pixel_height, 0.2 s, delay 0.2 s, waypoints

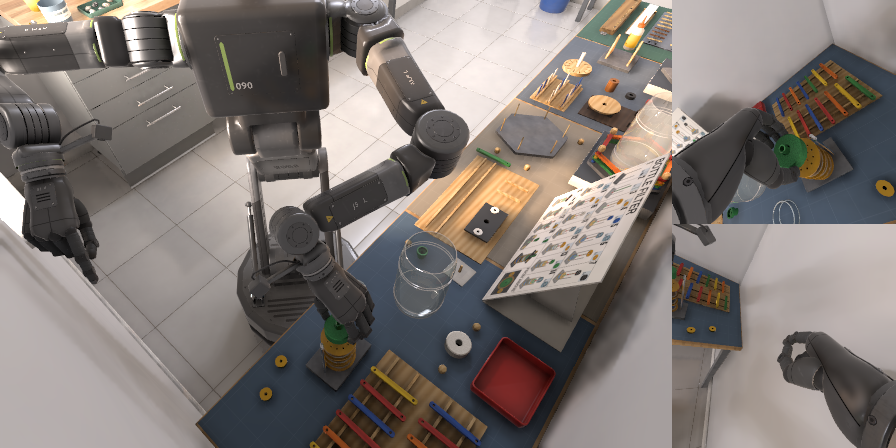R -433 581 388, 5 98 -17, 30 -17 -94, 0, tips 32 78 95, 29 110 122, 6 40 64, -10 37 59, -22 37 54. L -6 724 315, 1 100 -1, -76 1 64, 49, tips 15 -14 124, 21 -79 126, 4 -77 125, -13 -72 122, -28 -74 109. Base. Camera 893, -1 79 61, 100 2 0

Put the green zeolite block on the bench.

R088253311500500500500t500500500i500500500m500500501r500500500l500500501 L340307227501500500485t501489499i500507499m500504499r500500500l500500500 B501500500
